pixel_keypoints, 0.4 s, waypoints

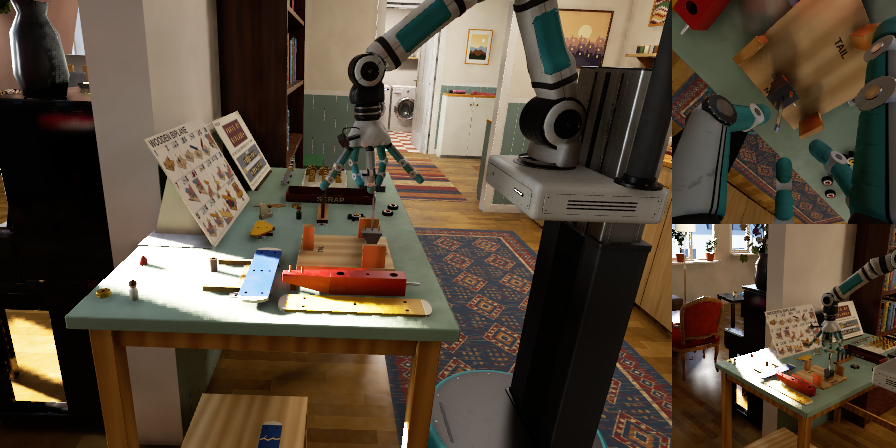R 80 -96 1082, 6 94 34, 1 -34 94, 54, tips 0 -35 146, 107 -35 134, 21 29 147, -20 28 147, -111 -36 131. Base. Camera 455, 4 -94 -34

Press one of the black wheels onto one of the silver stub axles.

R537352529543433522534419535t500489500i503499497m505508500r494508500l498500498 B500500500
